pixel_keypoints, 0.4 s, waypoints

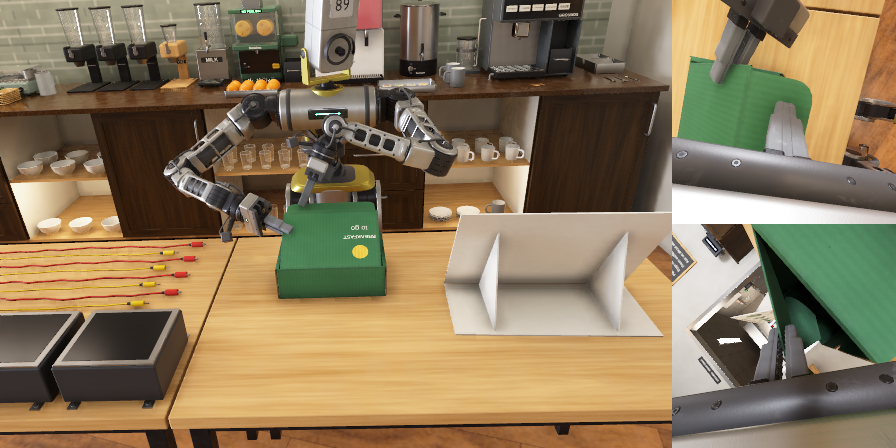R -119 17 1231, 87 40 -29, 2 56 83, 6. L -85 -59 1300, -39 90 19, 1 -21 98, 0. Base. Camera 702, -4 -89 -46

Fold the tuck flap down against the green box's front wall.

R412480499451504502452511497 L485422497468485497467487497 B500500500
